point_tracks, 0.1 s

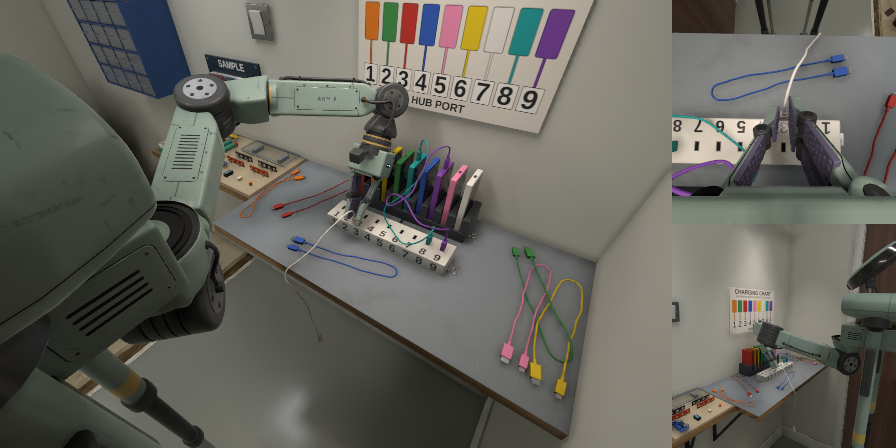R 46 -28 713, -26 93 28, -81 -36 46, 11. Base. Camera 534, -4 -75 -66
0: (370.2, 159.8, 0.679)
1: (360.9, 213.3, 0.705)
2: (349.4, 208.6, 0.720)
base: (0.000, 0.000, 0.000)

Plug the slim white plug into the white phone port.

0: (370.0, 145.0, 0.658)
1: (361.4, 200.8, 0.683)
2: (352.4, 198.0, 0.692)
